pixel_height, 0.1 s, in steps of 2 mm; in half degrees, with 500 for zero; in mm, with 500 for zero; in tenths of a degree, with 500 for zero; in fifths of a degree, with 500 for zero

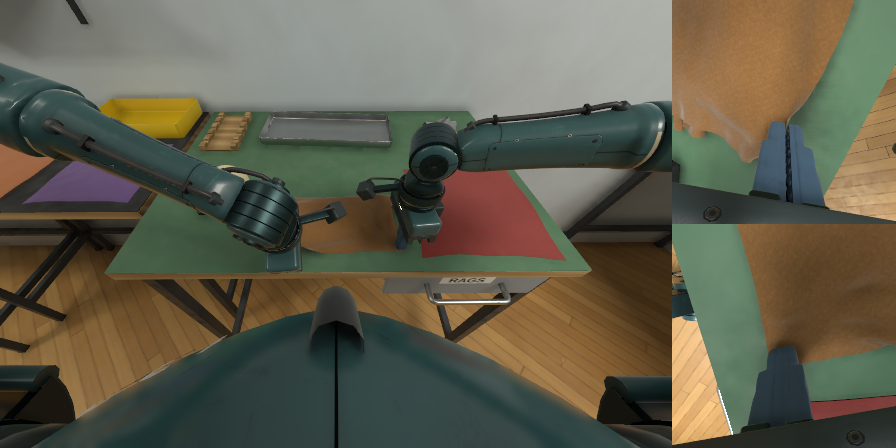R 132 395 283, 0 100 0, -10 0 99, 0. L -81 383 267, 0 90 43, 10 43 -90, 1. Base. Head 0 50. Camera 1228, 0 77 64, 100 0 0

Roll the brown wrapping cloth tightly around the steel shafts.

R401242416500500500501 L292245423500500500499 E501500
